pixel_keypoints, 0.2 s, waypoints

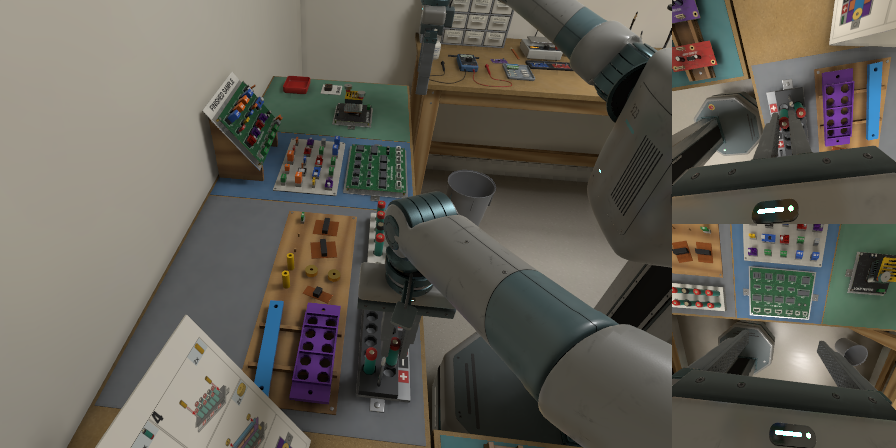R 211 -359 1012, -3 75 67, 18 -65 74, 128. L 93 194 653, -3 74 67, -99 -9 7, 17. Base. Camera 669, 3 -75 -67

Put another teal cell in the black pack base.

R593203500584299500585264500 L567618508548685507565688508 B500500500
